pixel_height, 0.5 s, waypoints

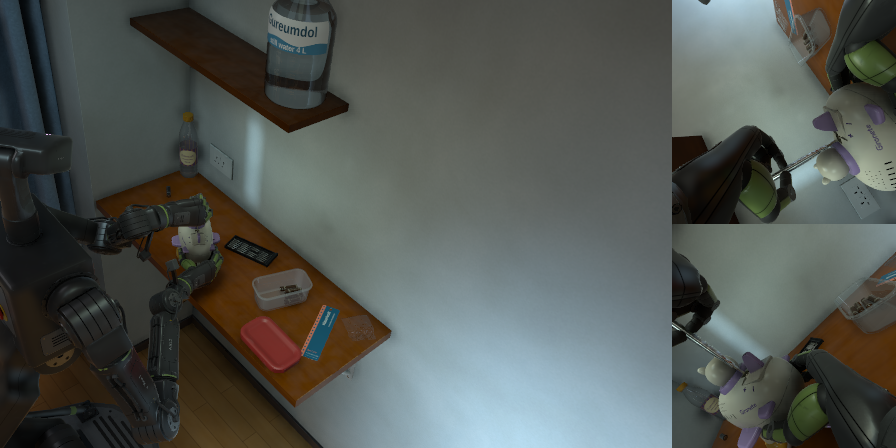R -226 1191 1293, -30 11 95, 95 3 30, 73, tips 16 3 125, 21 92 126, 4 90 125, -12 85 121, -28 104 102. L -226 1035 1312, 9 19 98, -99 -4 10, 0, tips 18 -35 107, 19 -52 107, 7 -45 62, -10 -43 55, -22 -42 50. Base. Camera 1271, 9 62 78, 99 -14 0

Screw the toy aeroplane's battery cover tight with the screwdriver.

R197250079500500500485t504554487i498463495m501481498r500500500l500501499 L199205224493518497500t501484492i505518485m500500500r500501500l501500500 B500500500
